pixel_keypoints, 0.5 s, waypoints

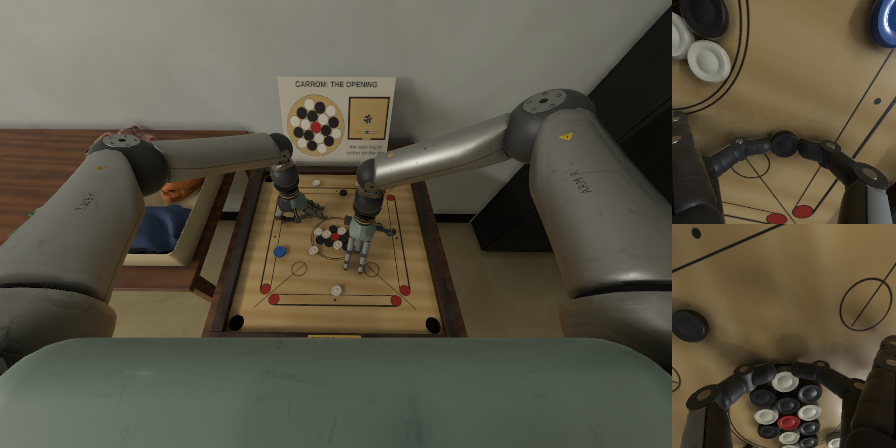R 80 65 760, -1 56 83, -27 80 -54, 14, tips 0 -17 129, 23 103 129, 0 14 130, -23 102 129. L -143 -16 815, 0 53 85, -97 21 -14, 27, tips 0 24 128, 23 -101 131, 0 -21 130, -23 -100 132. Base. Head 0 57. Camera 677, 0 -54 -84

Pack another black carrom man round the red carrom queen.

R528494480525516487522533479t500499500i500501499m500503500r500501500 L454457482456490486463488483t500495499i500510508m500507498r500510508 B500500500 E502500
